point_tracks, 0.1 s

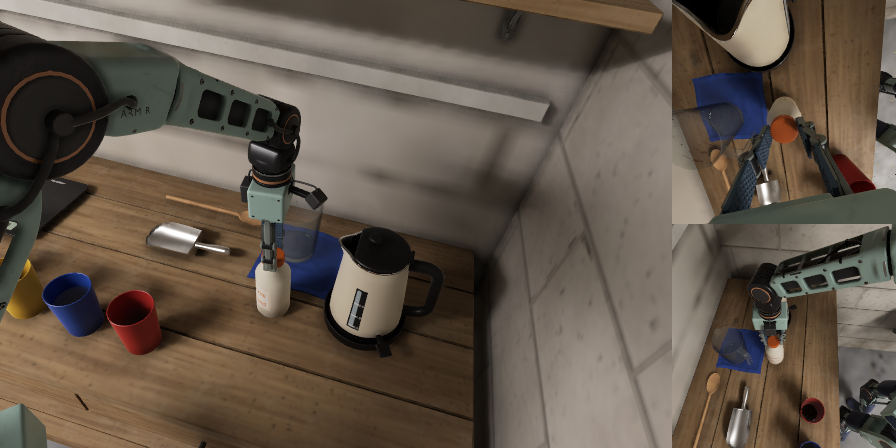R -121 53 790, -9 72 69, -12 67 -73, 44. Camera 764, 10 -73 -68
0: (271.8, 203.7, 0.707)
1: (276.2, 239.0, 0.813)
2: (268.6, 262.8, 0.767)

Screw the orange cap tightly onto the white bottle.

0: (271.7, 207.5, 0.714)
1: (279.9, 245.1, 0.814)
2: (264.8, 262.7, 0.777)
